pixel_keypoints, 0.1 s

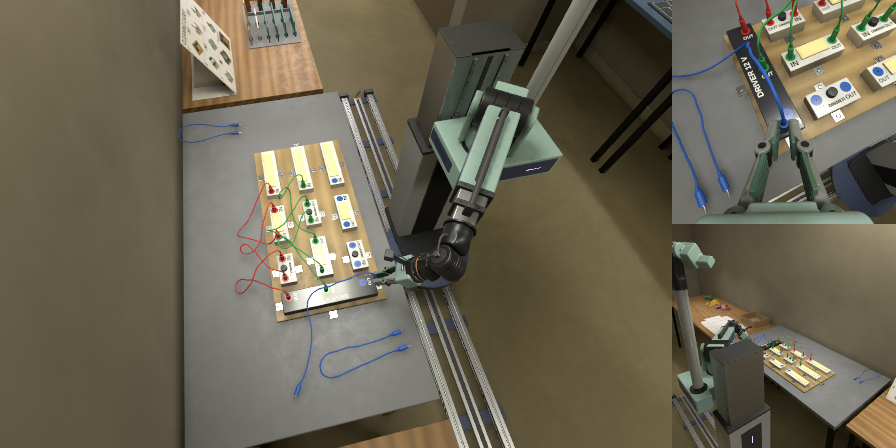R 124 156 1059, -65 27 71, 20 -85 49, 12. Base. Camera 1096, 0 -52 -86

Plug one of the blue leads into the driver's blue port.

R580568530545579523545571518
